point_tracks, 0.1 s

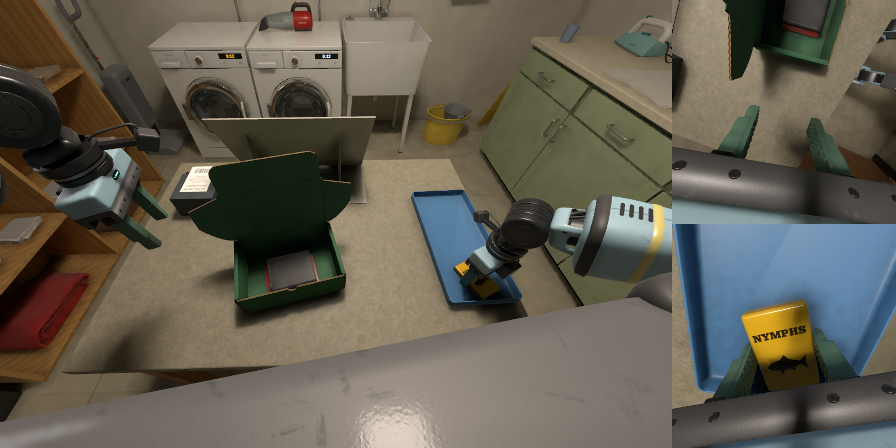R 344 129 612, -1 63 78, 90 -34 28, 59. L -305 5 417, 14 60 78, 26 74 -62, 54. Base. Head -10 52. Camera 576, 0 -62 -78
0: (500.4, 248.9, 0.518)
1: (462.5, 282.0, 0.601)
2: (486.4, 269.3, 0.623)
10: (87.6, 171.1, 0.322)
11: (148.9, 243.6, 0.394)
12: (157.4, 210.4, 0.439)
base: (0.000, 0.000, 0.000)
head: (-0.178, 0.900)

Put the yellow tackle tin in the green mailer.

0: (505.4, 243.7, 0.503)
1: (466.7, 277.9, 0.586)
2: (489.3, 265.9, 0.607)
10: (87.6, 171.1, 0.323)
11: (148.8, 243.6, 0.394)
12: (157.3, 210.4, 0.440)
head: (-0.176, 0.899)
